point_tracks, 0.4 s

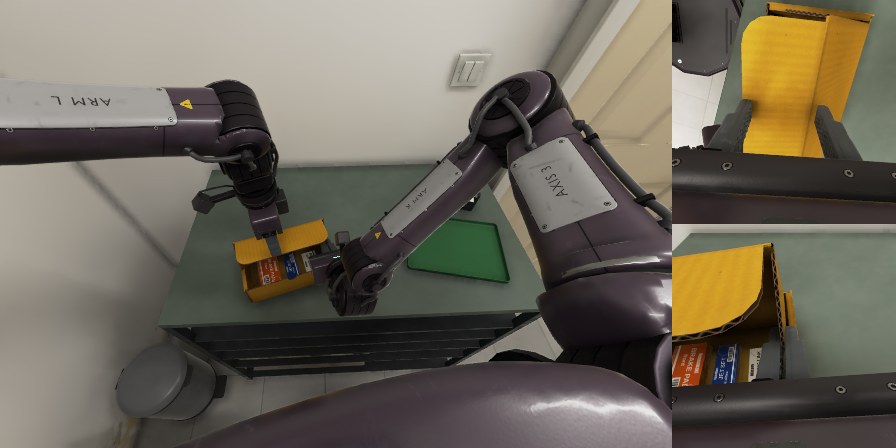R -25 51 668, -28 -38 88, 95 -22 20, 2. L -134 27 562, 0 62 79, -34 -74 58, 61. Base. Head -16 52. Camera 669, 0 -61 -79
0: (339.0, 269.2, 0.562)
1: (320.7, 244.7, 0.666)
2: (329.3, 242.6, 0.670)
10: (257.9, 195.9, 0.468)
11: (267.2, 221.8, 0.586)
12: (275.0, 251.5, 0.539)
base: (0.000, 0.000, 0.000)
head: (-0.278, 0.909)

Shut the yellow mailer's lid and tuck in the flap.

0: (339.1, 269.1, 0.562)
1: (321.2, 244.7, 0.666)
2: (328.9, 242.9, 0.670)
10: (261.0, 202.8, 0.506)
11: (269.2, 226.1, 0.623)
12: (276.3, 252.6, 0.579)
